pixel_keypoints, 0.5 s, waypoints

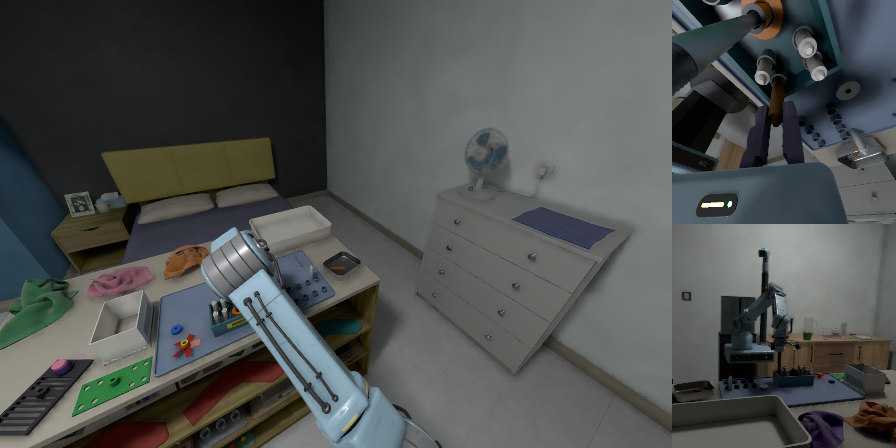R -285 235 812, 0 86 51, -16 -50 85, 15. Base. Camera 729, 0 -86 -50

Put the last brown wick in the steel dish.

R419534491424578497425571486 B500500500
